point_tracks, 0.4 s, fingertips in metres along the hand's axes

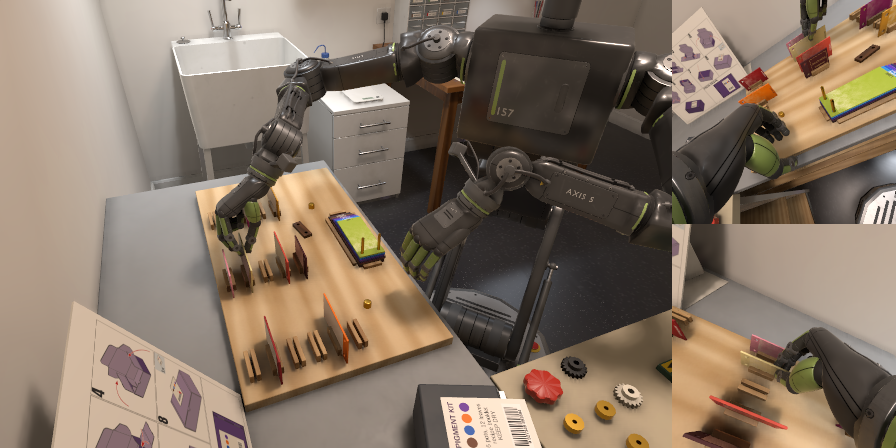R -181 47 859, 7 95 32, -94 18 -31, 0, tips 15 40 124, 23 53 125, 6 53 125, -10 40 62, -21 40 56. L 160 67 809, -6 72 69, 91 -24 33, 35, tips 15 -22 125, 21 -71 125, 4 -72 126, -12 -73 122, -27 -75 109. Base. Camera 618, 0 -81 -59
0: (233.0, 187.1, 0.821)
1: (247.2, 245.8, 0.862)
2: (237.0, 247.8, 0.856)
3 thumb: (0.015, 0.040, 0.124)
4 index: (0.023, 0.053, 0.125)
5 middle: (0.006, 0.053, 0.125)
6 ring: (-0.010, 0.040, 0.062)
7 little: (-0.021, 0.040, 0.056)
10: (436.3, 211.0, 0.726)
11: (434.7, 255.3, 0.818)
12: (409.3, 263.3, 0.800)
13 thumb: (0.015, -0.022, 0.125)
14 index: (0.021, -0.071, 0.125)
15 middle: (0.004, -0.072, 0.126)
16 ring: (-0.012, -0.073, 0.122)
17 little: (-0.027, -0.075, 0.109)
base: (0.000, 0.000, 0.000)

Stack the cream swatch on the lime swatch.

0: (232.5, 184.3, 0.818)
1: (246.7, 243.3, 0.859)
2: (236.5, 245.3, 0.853)
3 thumb: (0.016, 0.051, 0.119)
4 index: (0.022, 0.048, 0.123)
5 middle: (0.006, 0.047, 0.122)
6 ring: (-0.010, 0.041, 0.058)
7 little: (-0.021, 0.040, 0.053)
10: (436.4, 211.0, 0.726)
11: (434.8, 255.4, 0.818)
12: (409.3, 263.3, 0.800)
13 thumb: (0.015, -0.021, 0.125)
14 index: (0.021, -0.072, 0.126)
